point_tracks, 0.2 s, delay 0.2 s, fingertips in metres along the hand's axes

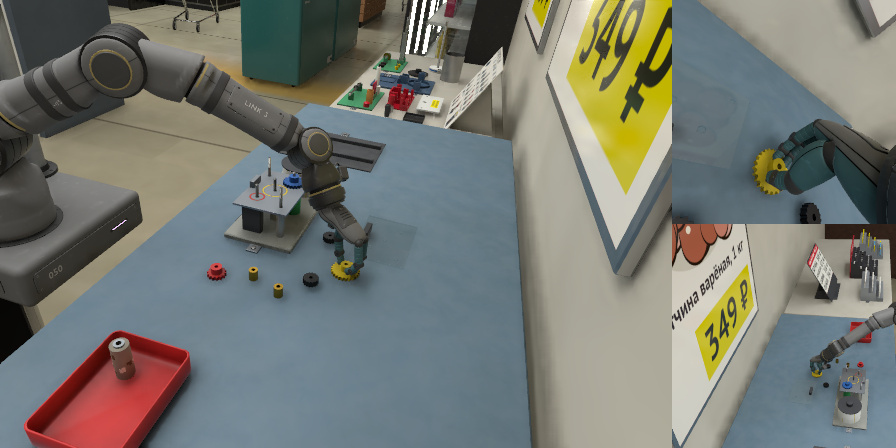R 21 72 825, -8 83 54, 68 45 -58, 13, tips 13 24 105, 18 50 105, 4 50 105. Base. Camera 528, 9 -83 -55
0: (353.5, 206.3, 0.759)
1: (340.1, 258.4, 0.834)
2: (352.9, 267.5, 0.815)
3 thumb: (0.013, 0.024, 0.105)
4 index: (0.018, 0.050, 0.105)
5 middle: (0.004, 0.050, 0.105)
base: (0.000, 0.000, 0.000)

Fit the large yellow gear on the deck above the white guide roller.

0: (354.1, 198.5, 0.752)
1: (343.0, 253.5, 0.824)
2: (350.8, 259.0, 0.812)
3 thumb: (0.014, 0.033, 0.103)
4 index: (0.017, 0.043, 0.103)
5 middle: (0.003, 0.047, 0.104)
